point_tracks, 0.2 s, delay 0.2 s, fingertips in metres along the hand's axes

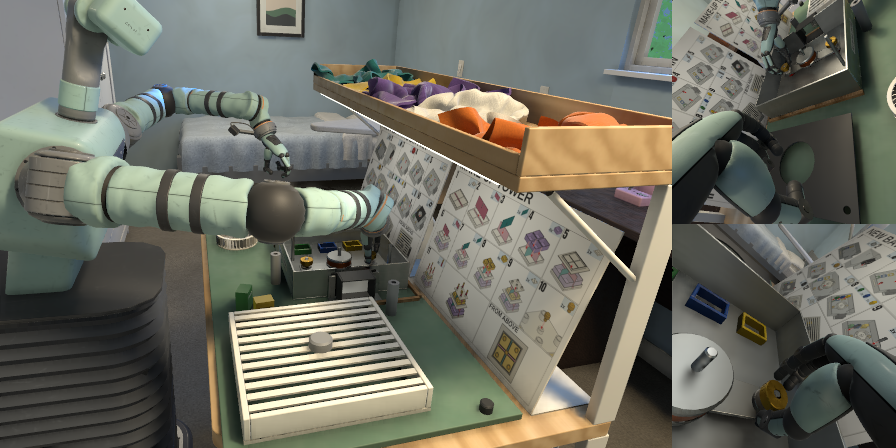R 79 67 1103, 0 85 52, 24 -51 83, 33, tips 12 16 104, 18 63 106, 3 62 105. L -162 -130 1316, -4 93 38, -82 -24 51, 19, tips 14 -17 90, 14 -61 92, 5 -36 62. Base. Camera 521, 4 -93 -37
0: (371.2, 207.0, 1.040)
1: (367.2, 258.7, 1.081)
2: (371.4, 245.8, 1.125)
3 thumb: (0.012, 0.016, 0.104)
4 index: (0.018, 0.063, 0.106)
5 middle: (0.003, 0.062, 0.105)
10: (275.9, 132.5, 1.271)
11: (271.0, 174.6, 1.326)
12: (281.7, 177.3, 1.306)
13 thumb: (0.014, -0.017, 0.090)
14 index: (0.014, -0.061, 0.092)
15 middle: (0.005, -0.036, 0.062)
base: (0.000, 0.000, 0.000)

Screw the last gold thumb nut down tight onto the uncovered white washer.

0: (374.6, 208.0, 1.040)
1: (371.0, 259.6, 1.081)
2: (367.6, 245.8, 1.126)
10: (275.9, 132.6, 1.272)
11: (271.0, 174.7, 1.328)
12: (281.8, 177.4, 1.307)
14 index: (0.013, -0.061, 0.092)
15 middle: (0.005, -0.037, 0.062)
